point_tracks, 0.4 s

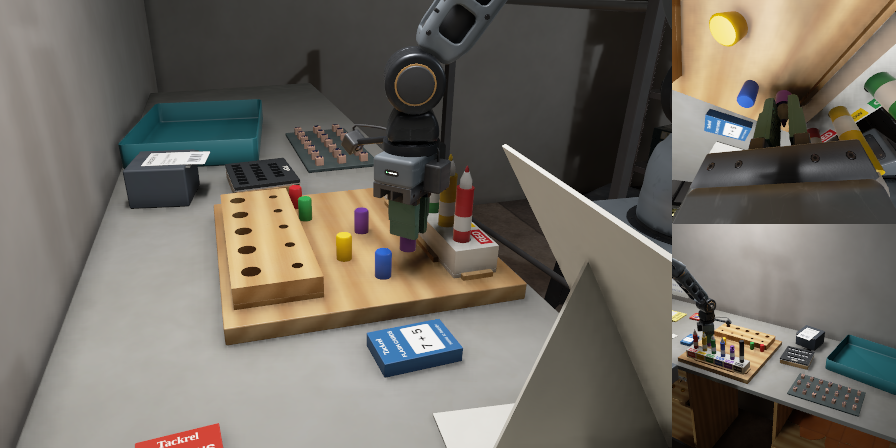R 96 1 720, 2 91 42, 57 -36 74, 13. Base. Camera 386, -2 -91 -42
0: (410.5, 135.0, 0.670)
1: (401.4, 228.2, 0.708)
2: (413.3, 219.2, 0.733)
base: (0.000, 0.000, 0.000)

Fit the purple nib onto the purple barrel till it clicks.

0: (413.5, 54.4, 0.659)
1: (408.0, 152.3, 0.701)
2: (411.3, 147.8, 0.718)
